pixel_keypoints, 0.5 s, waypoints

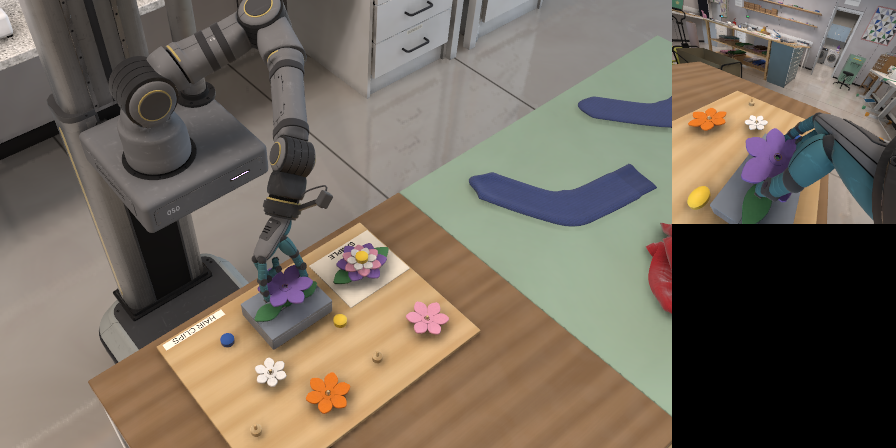R -87 103 1246, 32 87 38, -78 47 -42, 44, tips 13 1 105, 13 79 106, 5 37 56. Base. Camera 1083, -1 -67 -74

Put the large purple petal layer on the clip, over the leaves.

R424504503460583503437604508t500506501i500495501m500500501 B500500500
